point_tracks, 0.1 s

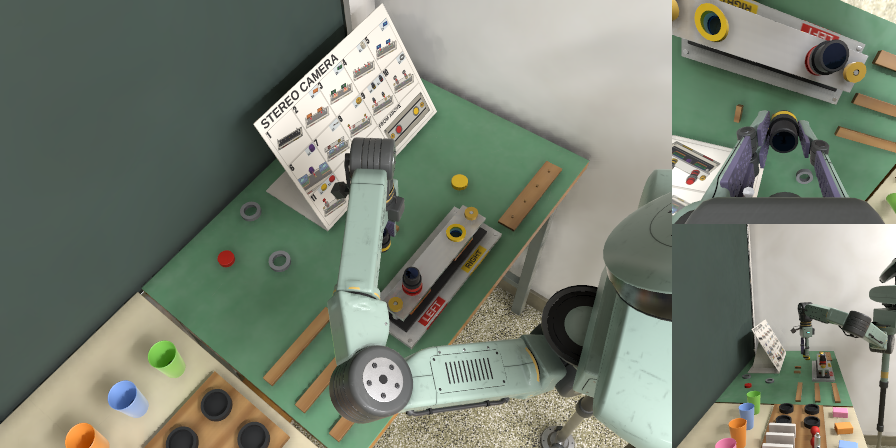R 86 25 1232, 11 53 84, -39 80 -46, 35. Base. Camera 2007, -11 -53 -84
0: (376.0, 201.4, 1.131)
1: (384.3, 224.6, 1.244)
2: (374.1, 247.6, 1.219)
base: (0.000, 0.000, 0.000)

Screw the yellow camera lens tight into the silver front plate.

0: (403.2, 191.0, 1.126)
1: (406.0, 216.4, 1.239)
2: (403.8, 236.8, 1.215)
